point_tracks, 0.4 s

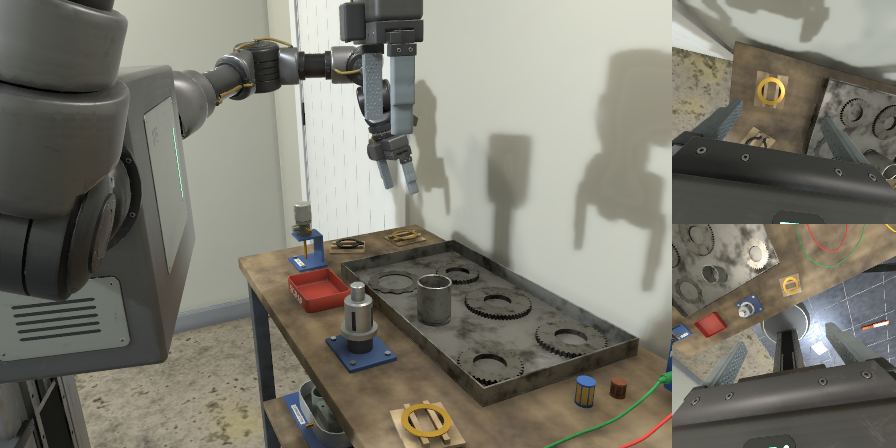R 54 -118 579, 4 95 32, 16 31 -94, 110. L 150 -89 1254, 29 92 27, 37 16 -92, 110. Base. Camera 465, -5 -95 -32
0: (383.7, -6.6, 0.541)
1: (371.8, 107.4, 0.640)
2: (402.3, 121.8, 0.518)
10: (385.5, 135.6, 1.221)
11: (413.0, 187.6, 1.194)
12: (386.5, 182.4, 1.314)
base: (0.000, 0.000, 0.000)

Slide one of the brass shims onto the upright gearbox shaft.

0: (407.1, 17.1, 0.547)
1: (413.7, 129.5, 0.617)
2: (400.8, 140.6, 0.553)
10: (401.9, 145.6, 1.241)
11: (412.8, 200.1, 1.238)
12: (393.8, 191.4, 1.320)
